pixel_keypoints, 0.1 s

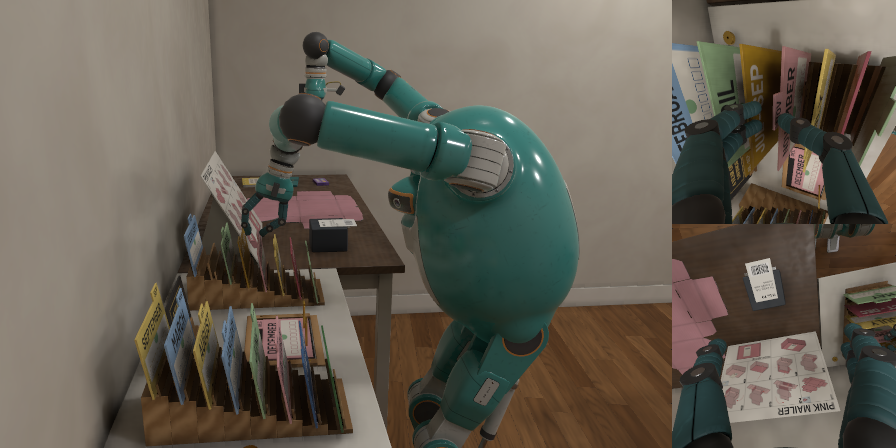R -59 -266 1650, -1 96 28, -2 28 -96, 126, tips 0 -75 146, 12 74 147, -12 74 147. L -180 18 1408, -30 92 25, 95 26 18, 18, tips 0 2 142, 12 -33 147, -12 -33 147. Base. Camera 576, 1 -96 -28

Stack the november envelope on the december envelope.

R479296500 L440452504433522503421517504t500500500i500501501m500501501
